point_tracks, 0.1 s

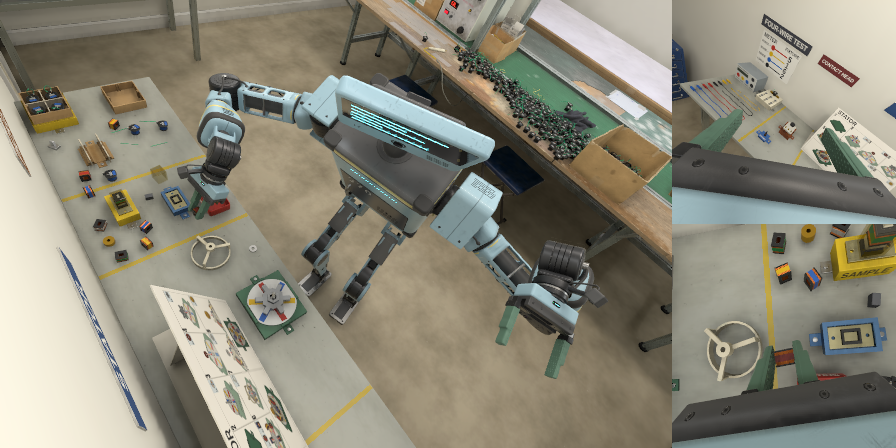R -403 -37 1030, -52 72 45, -69 -67 27, 25. L 355 242 662, -50 81 -31, -82 -55 -12, 110. Base. Camera 968, 23 -56 -79
0: (210.5, 177.8, 0.976)
1: (199.9, 215.5, 1.024)
2: (190.8, 205.2, 1.036)
10: (546.9, 297.2, 0.699)
11: (499.8, 335.9, 0.654)
12: (553.0, 371.5, 0.670)
base: (0.000, 0.000, 0.000)

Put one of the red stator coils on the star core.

0: (212.2, 178.9, 0.957)
1: (199.5, 215.1, 1.007)
2: (194.8, 210.6, 1.012)
10: (547.0, 297.3, 0.699)
11: (499.8, 336.0, 0.654)
12: (553.1, 371.6, 0.670)
